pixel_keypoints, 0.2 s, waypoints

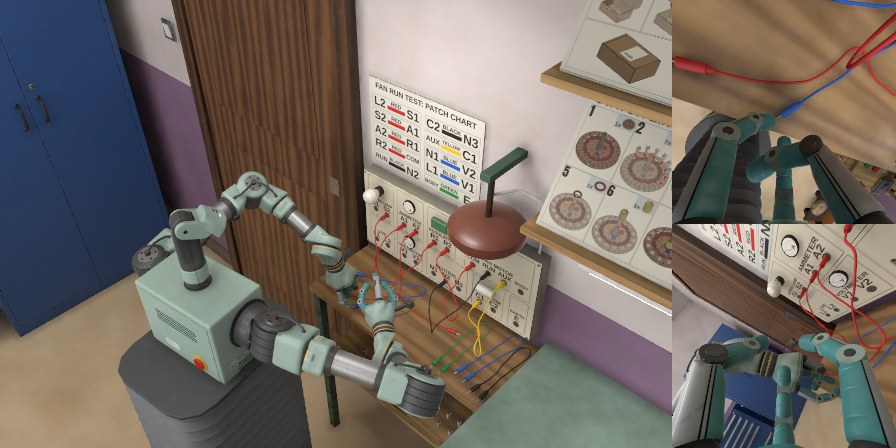R 114 171 1901, -9 -72 68, 6 68 73, 40, tips 0 -28 146, 24 14 147, -25 14 147. L 48 233 2094, 32 70 64, 93 -36 -7, 29, tips 0 -28 103, 17 -10 147, -17 -10 147. Base. Camera 1551, -7 -77 -63

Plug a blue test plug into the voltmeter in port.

R544638500538576498538598502t500499500i500500500m500500500 L507577508525611507513617507t500500500i500500500m500500499 B500500500
